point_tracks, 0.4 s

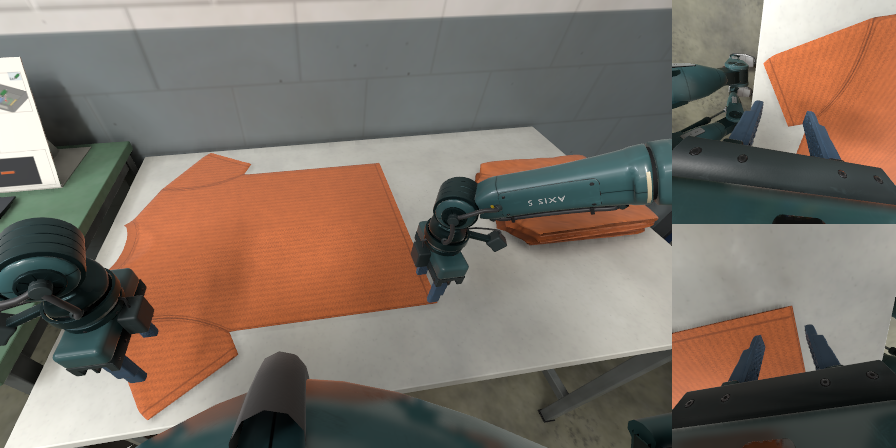R 179 115 613, 0 70 72, 15 71 -69, 53. L -272 179 440, 0 70 71, -15 -70 70, 53. Base. Head -9 46. Camera 1374, 0 -70 -72
0: (442.0, 241.3, 0.527)
1: (420.5, 266.6, 0.638)
2: (433.6, 297.9, 0.588)
10: (93.8, 306.8, 0.354)
11: (147.8, 326.5, 0.465)
12: (133.1, 378.0, 0.414)
base: (0.000, 0.000, 0.000)
head: (-0.150, 0.800)

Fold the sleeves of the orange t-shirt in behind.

0: (439.8, 245.8, 0.539)
1: (419.0, 269.8, 0.650)
2: (431.7, 300.9, 0.600)
10: (108.7, 331.2, 0.381)
11: (156.5, 344.2, 0.492)
12: (143.8, 394.6, 0.441)
head: (-0.148, 0.802)
